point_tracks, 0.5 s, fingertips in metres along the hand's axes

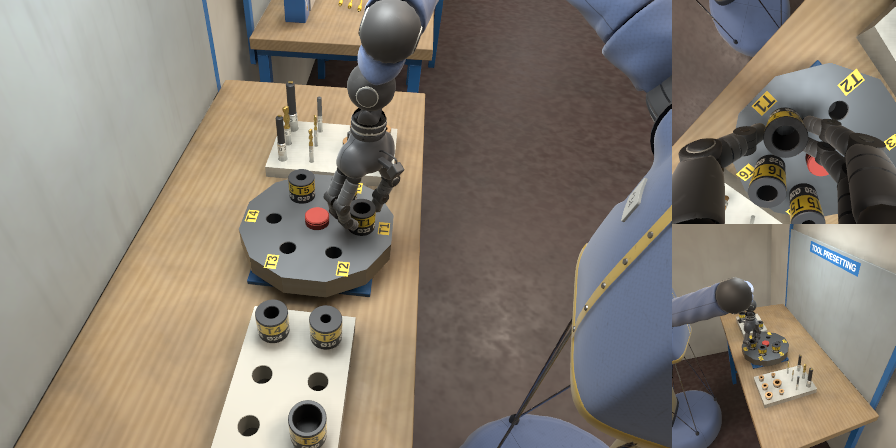R 51 -27 1023, -2 72 69, -82 38 -43, 44, tips 0 -34 176, 15 33 178, -15 32 178. Base. Camera 805, 0 -72 -70
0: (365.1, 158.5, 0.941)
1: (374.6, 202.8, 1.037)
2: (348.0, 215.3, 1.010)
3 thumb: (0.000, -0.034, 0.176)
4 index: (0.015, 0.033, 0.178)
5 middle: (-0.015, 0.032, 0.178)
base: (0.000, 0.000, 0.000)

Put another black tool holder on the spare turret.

0: (364.9, 158.9, 0.941)
1: (375.1, 202.9, 1.038)
2: (347.1, 216.0, 1.010)
3 thumb: (0.000, -0.036, 0.176)
4 index: (0.015, 0.036, 0.178)
5 middle: (-0.015, 0.035, 0.178)
